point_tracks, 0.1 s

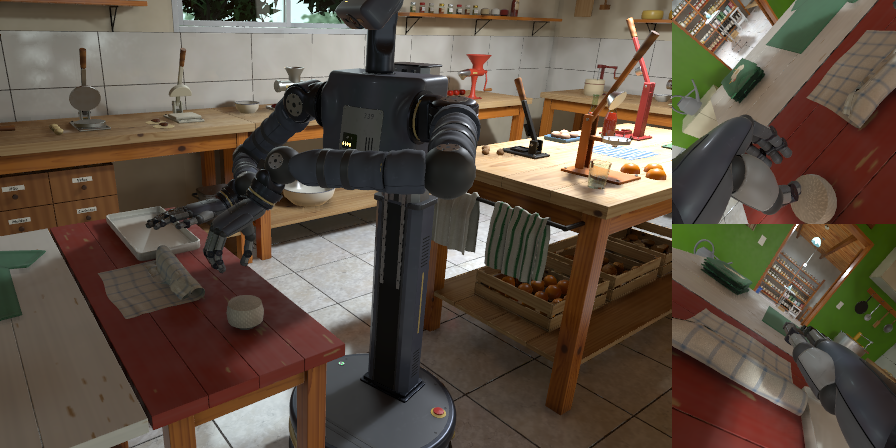R -375 52 1353, -38 93 4, -74 -28 -61, 29, tips 55 104 74, 27 143 97, 5 153 102, -18 145 97, -40 123 85. L -208 74 1075, -2 94 35, 95 -9 30, 31, tips 15 -24 124, 21 -70 126, 4 -70 125, -13 -71 122, -27 -73 109. Base. Camera 588, 2 -94 -35
0: (204.2, 199.5, 1.349)
1: (195.5, 246.0, 1.368)
2: (177.7, 241.0, 1.338)
3: (0.055, 0.104, 0.074)
4: (0.027, 0.143, 0.097)
5: (0.005, 0.153, 0.102)
6: (-0.018, 0.145, 0.097)
7: (-0.040, 0.123, 0.085)
10: (228.5, 203.3, 1.033)
11: (243.9, 258.6, 1.082)
12: (218.5, 261.4, 1.067)
13: (0.015, -0.024, 0.124)
14: (0.021, -0.070, 0.126)
15: (0.004, -0.070, 0.125)
16: (-0.013, -0.071, 0.122)
17: (-0.027, -0.073, 0.109)
base: (0.000, 0.000, 0.000)

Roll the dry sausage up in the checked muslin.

0: (209.2, 211.5, 1.336)
1: (200.3, 258.2, 1.356)
2: (182.5, 253.4, 1.326)
3: (0.056, 0.104, 0.074)
7: (-0.039, 0.123, 0.085)
10: (228.5, 203.4, 1.032)
11: (243.9, 258.7, 1.082)
12: (218.5, 261.5, 1.067)
15: (0.004, -0.069, 0.125)
